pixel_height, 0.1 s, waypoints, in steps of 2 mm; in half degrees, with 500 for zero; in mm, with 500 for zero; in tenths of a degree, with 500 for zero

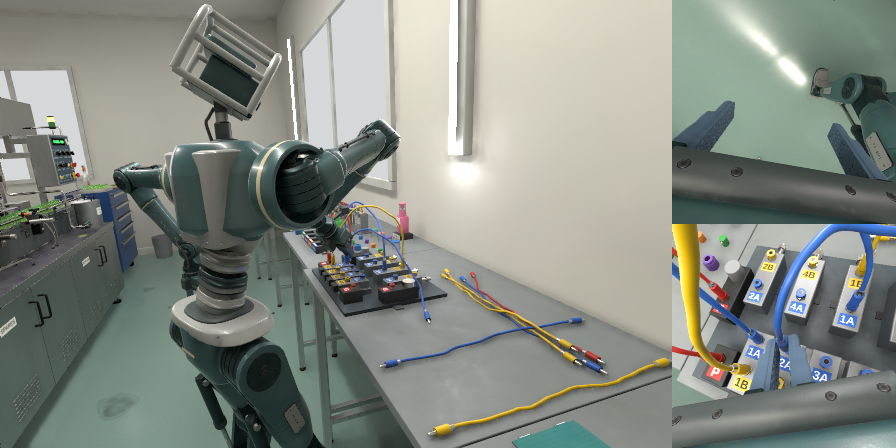R 21 368 1171, 46 73 50, 73 0 -68, 12. L -515 541 1188, 1 100 -1, 73 -2 -68, 110. Base. Camera 1332, -1 22 97, 100 6 0

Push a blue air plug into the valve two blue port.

R348251481500500500488 L199305396501500501500 B499500500
